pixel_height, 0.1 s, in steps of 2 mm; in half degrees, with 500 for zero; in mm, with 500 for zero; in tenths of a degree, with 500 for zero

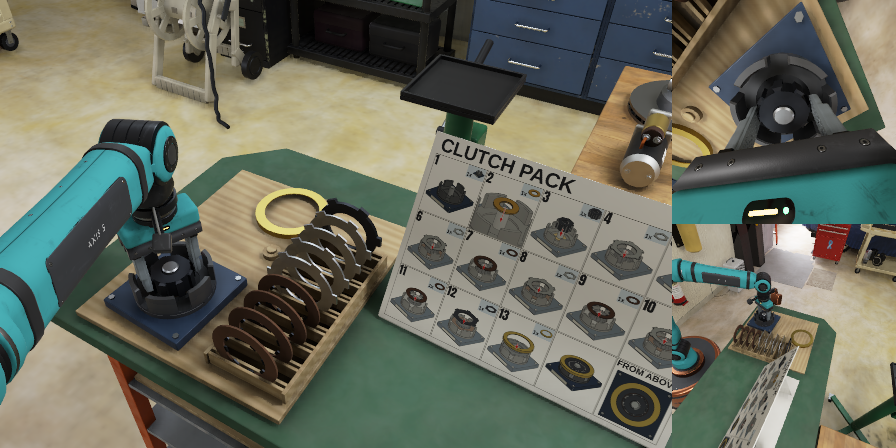R -263 661 651, 0 100 0, -83 0 -56, 68. Base. Camera 1629, -1 65 76, 100 1 0

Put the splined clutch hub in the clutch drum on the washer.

R170272484500500500510 B500500500
